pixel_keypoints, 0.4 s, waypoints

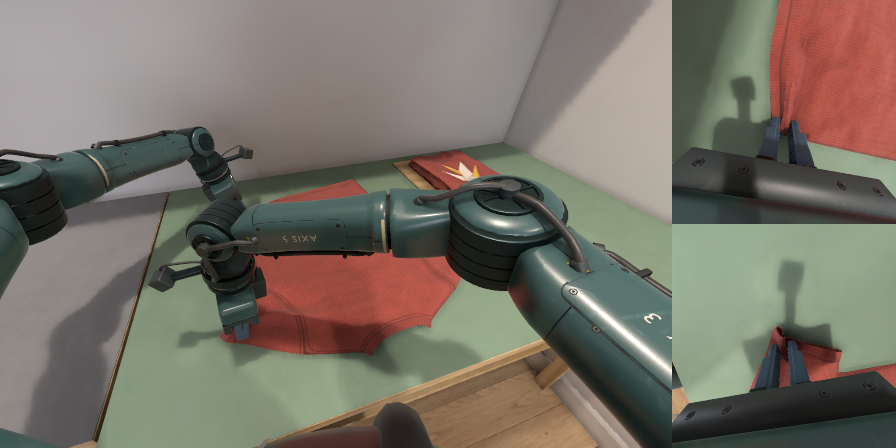R -160 173 459, -9 80 59, -44 -57 70, 13. L -237 -27 704, 26 66 70, 45 56 -70, 13. Base. Head 11 39. Camera 438, 0 -78 -63

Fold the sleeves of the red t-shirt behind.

R395579512407660515404641504 L382431497410489502407481493 B500500500
